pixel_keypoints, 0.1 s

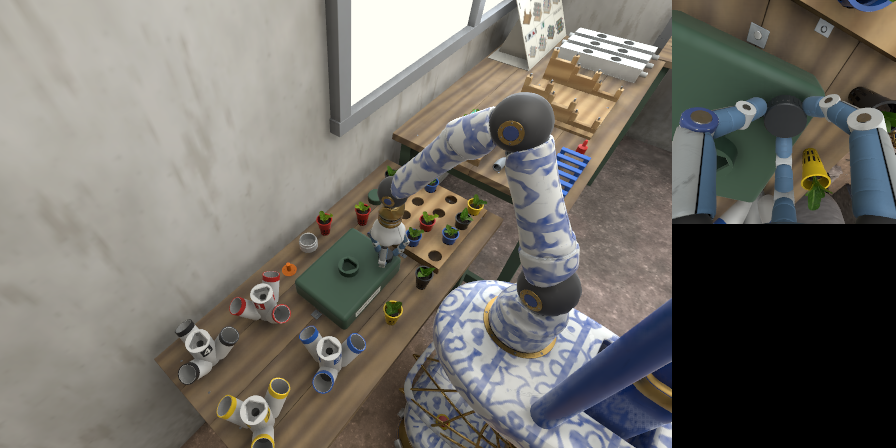R 140 85 1081, 3 64 77, 69 55 -48, 39, tips 0 -27 146, 25 14 146, -24 14 146. Base. Camera 980, -3 -64 -77

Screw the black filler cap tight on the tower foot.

R551504499541535498555551501t500504499i496497498m508496498 B500500500
